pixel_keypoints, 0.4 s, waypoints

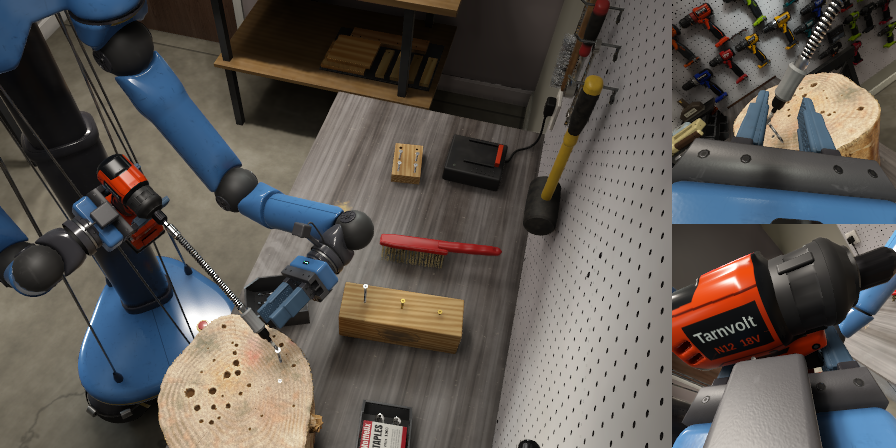R -336 -66 1053, 65 -62 45, 64 76 11, 65. L -110 159 1028, -65 66 -38, -57 -9 82, 36. Base. Camera 1214, -2 -59 -80

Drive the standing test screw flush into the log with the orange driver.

R256504498296417499326467498 L483570508425620501436619497 B500500500
